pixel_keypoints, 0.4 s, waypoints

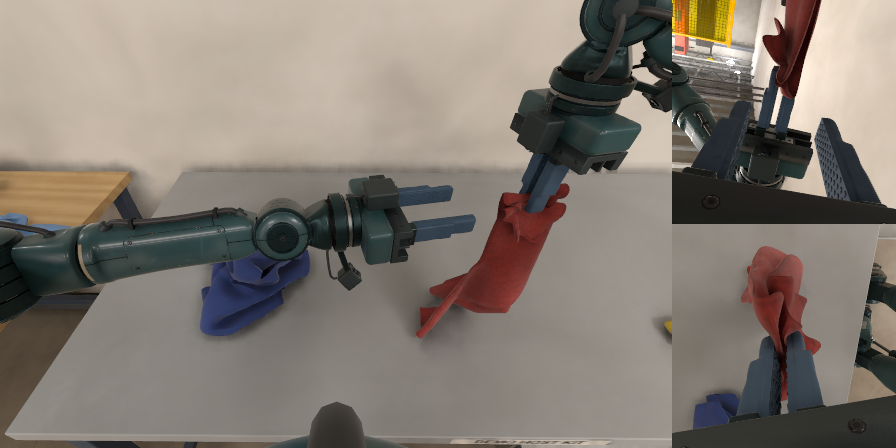R 250 -31 411, 0 75 66, 23 64 -73, 7. L 143 -20 398, 99 -12 12, -17 -65 74, 50. Base. Head 0 41. Camera 736, 0 -75 -66

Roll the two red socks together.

R732293462680436467691451473 L520492500 B500500500
